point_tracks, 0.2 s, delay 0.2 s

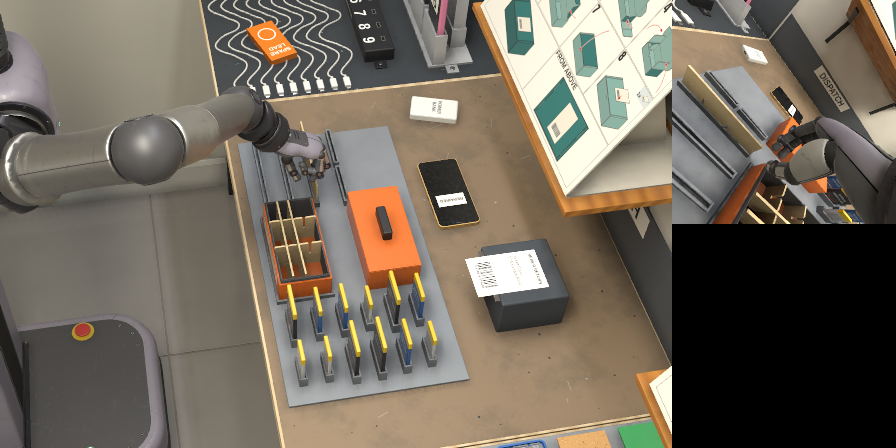R -52 -82 1833, 1 66 75, 98 -15 13, 12, tips 13 27 105, 20 52 105, 6 52 106, -8 34 55. Base. Camera 1433, 3 -65 -76
0: (301.6, 120.2, 1.743)
1: (294.1, 174.7, 1.831)
2: (313.3, 171.8, 1.835)
3: (0.013, 0.027, 0.105)
4: (0.020, 0.052, 0.105)
5: (0.006, 0.052, 0.106)
6: (-0.008, 0.034, 0.055)
base: (0.000, 0.000, 0.000)

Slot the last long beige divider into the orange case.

0: (310.0, 89.8, 1.818)
1: (299.6, 142.7, 1.906)
2: (318.2, 140.6, 1.911)
3: (0.013, 0.026, 0.105)
